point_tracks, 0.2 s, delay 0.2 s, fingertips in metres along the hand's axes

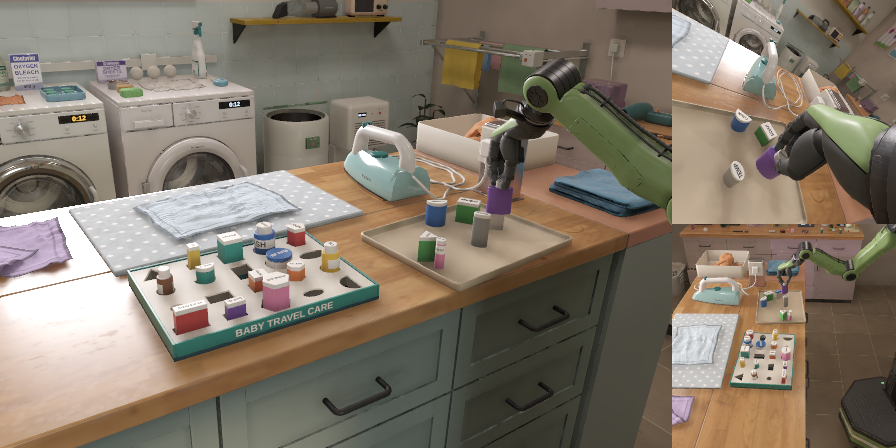R 311 -82 1091, -1 91 41, -12 -40 91, 11, tips 14 35 124, 24 60 125, 6 60 125, -10 40 58. Base. Camera 467, 2 -92 -39
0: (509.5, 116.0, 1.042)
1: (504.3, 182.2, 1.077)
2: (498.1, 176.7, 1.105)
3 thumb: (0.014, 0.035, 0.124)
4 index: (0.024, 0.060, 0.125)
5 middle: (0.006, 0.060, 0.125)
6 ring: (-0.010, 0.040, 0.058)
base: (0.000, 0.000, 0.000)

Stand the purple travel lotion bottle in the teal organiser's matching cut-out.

0: (511.1, 101.0, 1.032)
1: (504.9, 167.3, 1.072)
2: (500.7, 163.9, 1.090)
3 thumb: (0.015, 0.043, 0.122)
4 index: (0.023, 0.056, 0.124)
5 middle: (0.006, 0.058, 0.124)
6 ring: (-0.010, 0.042, 0.056)
